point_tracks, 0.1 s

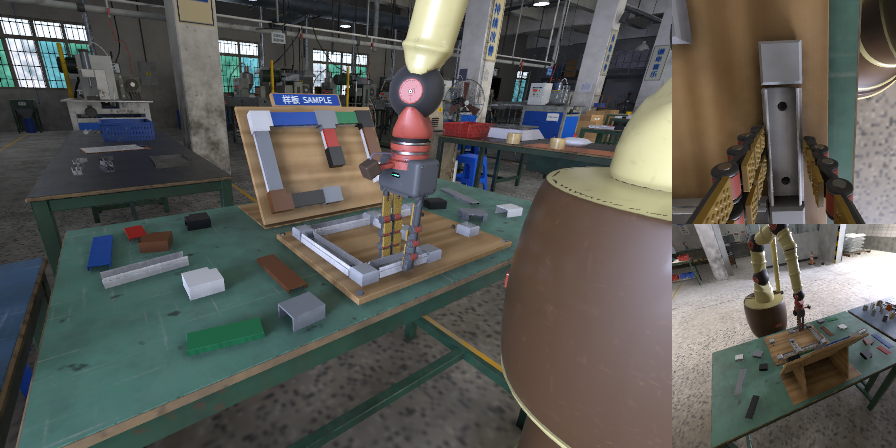R 115 55 613, -3 93 36, 55 32 -77, 35. Base. Camera 307, 2 -93 -36
0: (404.7, 189.9, 0.569)
1: (387.8, 247.6, 0.634)
2: (408.7, 259.2, 0.592)
base: (0.000, 0.000, 0.000)

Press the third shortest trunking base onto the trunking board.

0: (405.1, 194.3, 0.572)
1: (394.4, 254.8, 0.623)
2: (402.0, 259.1, 0.608)
